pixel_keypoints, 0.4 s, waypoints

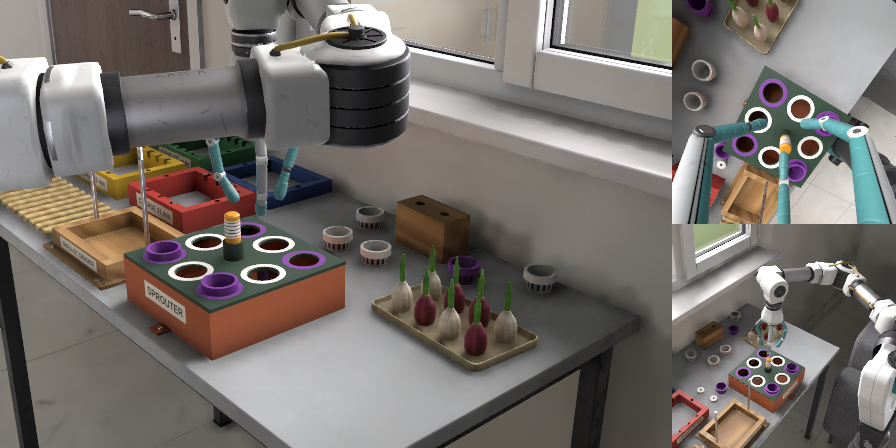R -109 -36 1228, -1 93 38, -76 24 -60, 58, tips 0 -36 199, 30 18 199, -31 17 200. Base. Camera 605, 0 -92 -38

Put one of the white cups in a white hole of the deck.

R477347619497449614457466616t500501500i500500500m500500500 B500500500
